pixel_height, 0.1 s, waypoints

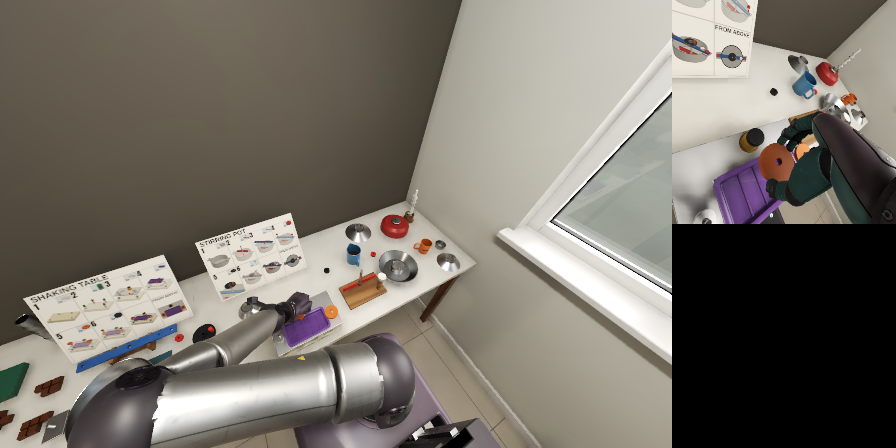R -139 815 357, 0 100 0, 44 -1 90, 46, tips 15 15 124, 24 76 125, 6 75 125, -10 42 56, -22 42 51. Base. Camera 988, 0 71 71, 100 0 0

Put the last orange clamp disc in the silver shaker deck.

R287328167499484500486t501514498i499493499m500492498r501499500l501499500 B500500500
